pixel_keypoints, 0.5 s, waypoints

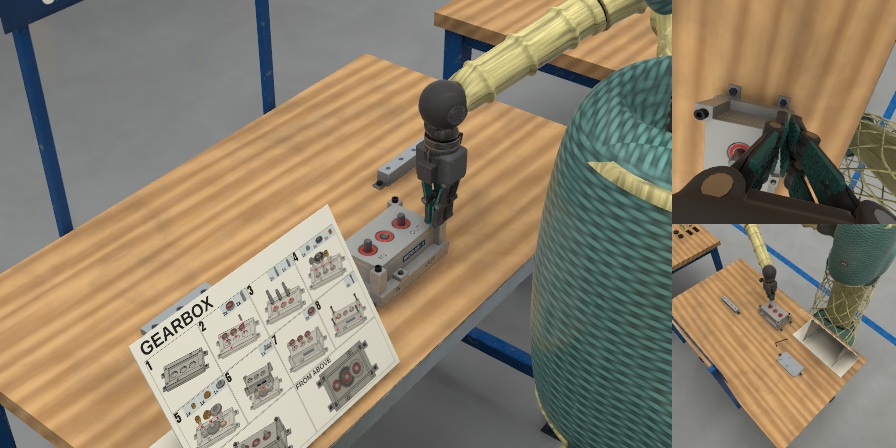R 192 -22 1927, 2 80 60, 73 40 -56, 4. Base. Camera 1242, -2 -80 -60

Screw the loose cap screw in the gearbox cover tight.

R603401501601477501600485501 B500500500
